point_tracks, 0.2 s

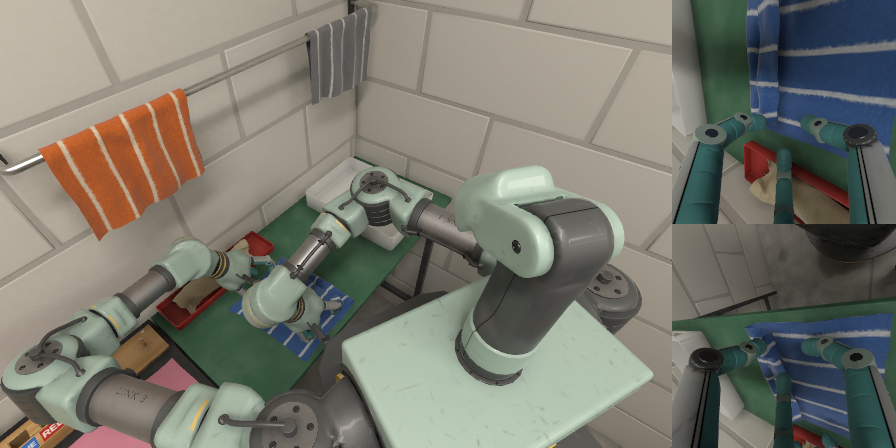R -35 210 840, 34 31 89, -92 32 24, 44, tips 0 -30 146, 26 15 146, -26 14 147. L -189 135 920, 44 28 85, 3 94 -33, 44, tips 0 29 146, 26 -15 146, -26 -15 146. Base. Camera 1625, -3 -70 -72
0: (297.5, 308.0, 0.733)
1: (332.3, 309.6, 0.832)
2: (307.5, 316.8, 0.848)
3: (0.000, -0.030, 0.146)
4: (0.026, 0.015, 0.146)
5: (-0.026, 0.014, 0.147)
10: (228.1, 267.3, 0.818)
11: (260.4, 288.3, 0.909)
12: (261.4, 263.6, 0.930)
13: (0.000, 0.029, 0.146)
14: (0.026, -0.015, 0.146)
15: (-0.026, -0.015, 0.146)
base: (0.000, 0.000, 0.000)

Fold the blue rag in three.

0: (297.0, 309.4, 0.729)
1: (328.4, 311.1, 0.832)
2: (306.5, 319.5, 0.841)
3: (0.000, -0.026, 0.146)
4: (0.023, 0.014, 0.146)
5: (-0.022, 0.012, 0.147)
10: (225.6, 266.6, 0.816)
11: (256.4, 289.0, 0.906)
12: (260.8, 267.2, 0.924)
13: (0.000, 0.025, 0.146)
14: (0.023, -0.013, 0.146)
15: (-0.023, -0.014, 0.146)
